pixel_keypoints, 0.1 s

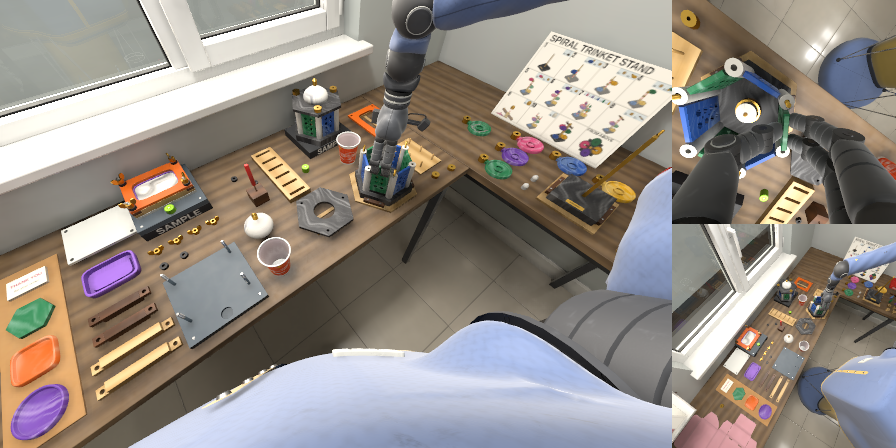R 131 -161 722, -3 64 77, -37 71 -60, 3, tips 0 -12 176, 15 13 178, -15 13 178. Base. Camera 649, 0 -56 -83

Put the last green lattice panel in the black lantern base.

R554356502545413499544417506t500514494i500490496m500489496 B500500500
